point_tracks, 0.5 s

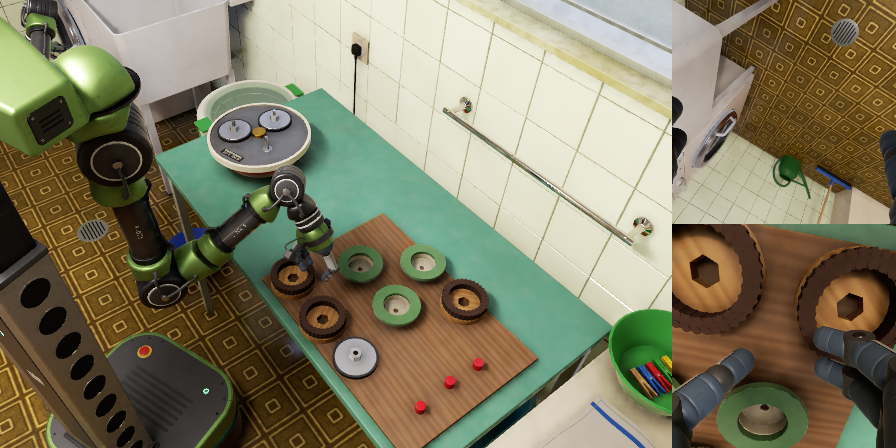R -46 105 1347, -1 67 74, -77 -47 42, 40, tips 0 -29 146, 12 28 147, -12 28 147. L -904 -497 1866, -11 26 96, -55 79 -28, 126, tips 0 75 145, 12 -74 147, -12 -74 147. Base. Camera 1981, 0 -68 -73
0: (313.9, 234.0, 1.258)
1: (324.7, 275.0, 1.335)
2: (305.1, 261.9, 1.360)
3: (0.000, -0.029, 0.146)
4: (0.012, 0.028, 0.147)
5: (-0.012, 0.028, 0.147)
10: (37.2, 46.6, 1.751)
11: (35.5, 83.7, 1.846)
12: (66.9, 51.0, 1.886)
13: (0.000, 0.075, 0.145)
14: (0.012, -0.074, 0.147)
15: (-0.012, -0.074, 0.147)
base: (0.000, 0.000, 0.000)

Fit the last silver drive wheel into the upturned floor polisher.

0: (340.8, 282.8, 1.188)
1: (346.8, 326.7, 1.257)
2: (334.6, 305.9, 1.294)
10: (37.3, 46.5, 1.751)
11: (35.5, 83.6, 1.846)
12: (66.9, 51.0, 1.886)
